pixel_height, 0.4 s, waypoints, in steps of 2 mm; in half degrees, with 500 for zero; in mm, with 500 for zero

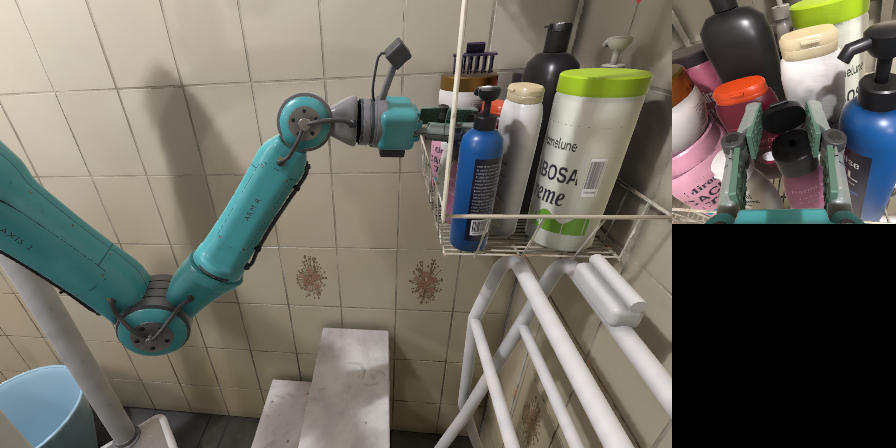R 183 132 502, 100 9 3, 1 20 -98, 39. Camera 1259, -3 49 87, 100 6 0

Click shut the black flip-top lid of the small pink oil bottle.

R469127561502500493491
